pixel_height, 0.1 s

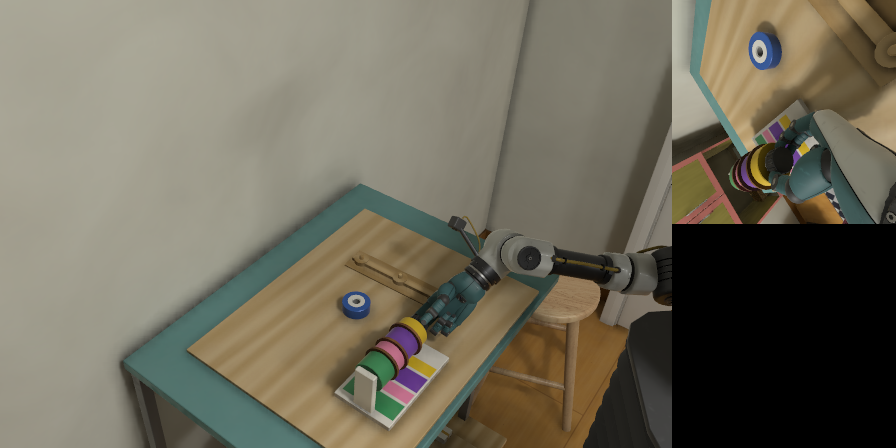R 168 927 874, -62 -1 -78, -36 89 28, 26, tips 15 26 124, 24 67 125, 6 67 124, -10 40 62, -21 39 56. Base. Camera 1021, 1 62 78, 100 -2 0

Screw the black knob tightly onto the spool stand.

R418324092463499453484t502517495i499491498m500493498r500500497l501501498 B500500500
